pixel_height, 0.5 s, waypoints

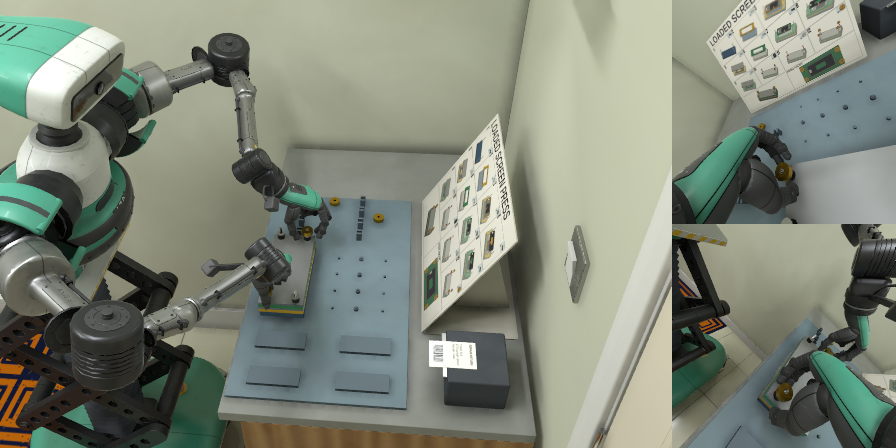R -162 1012 950, -1 100 0, -10 0 99, 33, tips 15 23 125, 24 71 126, 7 71 125, -10 40 66, -21 39 59. L -84 1010 1133, 0 100 0, -96 -1 -27, 33, tips 15 -23 124, 24 -71 126, 6 -71 125, -9 -40 66, -21 -39 60. Base. Camera 1080, -1 66 75, 100 2 0

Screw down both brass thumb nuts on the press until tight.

R265293068500499500497t500503500i500497500m500498500r500500500l500500500 L306232069501500500501t500500500i500500500m500500500r500500500l500500500 B500500500
